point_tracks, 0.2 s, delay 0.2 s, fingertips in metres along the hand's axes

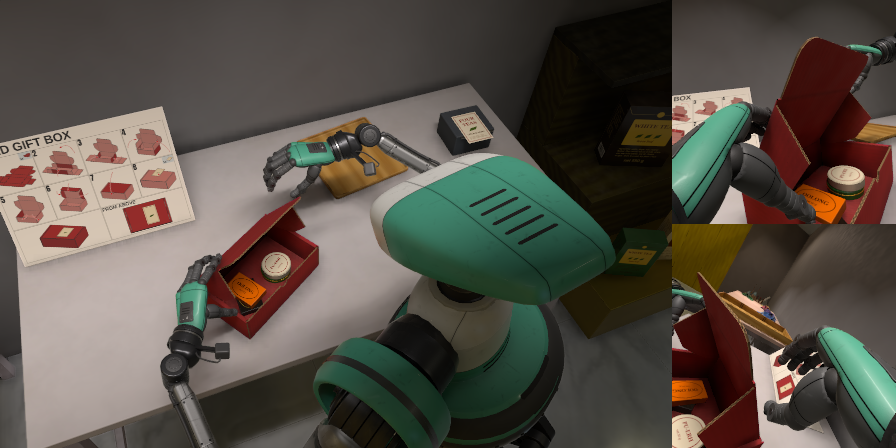R -117 -79 1275, -58 68 44, -75 -24 -61, 48, tips 15 15 124, 21 78 125, 4 78 125, -13 80 122, -27 81 109. L -238 131 1217, 40 -22 89, 29 95 11, 96, tips 16 15 122, 21 -108 123, 4 -106 126, -13 -106 121, -27 -101 104. Base. Camera 1174, 1 -62 -78
0: (312.6, 147.8, 1.222)
1: (294.4, 192.0, 1.296)
2: (269.7, 183.4, 1.255)
3 thumb: (0.015, 0.015, 0.124)
4 index: (0.021, 0.078, 0.125)
5 middle: (0.004, 0.078, 0.125)
6 ring: (-0.013, 0.080, 0.122)
7 little: (-0.027, 0.081, 0.109)
10: (187.8, 303.8, 1.110)
11: (231.4, 310.0, 1.224)
12: (214.7, 258.6, 1.211)
13 thumb: (0.016, 0.015, 0.122)
14 index: (0.021, -0.108, 0.123)
15 middle: (0.004, -0.106, 0.126)
16 ring: (-0.013, -0.106, 0.121)
17 little: (-0.027, -0.101, 0.104)
base: (0.000, 0.000, 0.000)

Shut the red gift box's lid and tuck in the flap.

0: (298.9, 136.7, 1.178)
1: (288.7, 179.8, 1.268)
2: (260.4, 172.6, 1.236)
4 index: (0.021, 0.078, 0.126)
5 middle: (0.004, 0.078, 0.126)
6 ring: (-0.013, 0.079, 0.122)
7 little: (-0.028, 0.081, 0.109)
10: (177.8, 302.6, 1.120)
11: (231.6, 308.5, 1.217)
12: (208.0, 259.5, 1.222)
13 thumb: (0.016, 0.012, 0.124)
14 index: (0.021, -0.107, 0.124)
17 little: (-0.028, -0.104, 0.103)
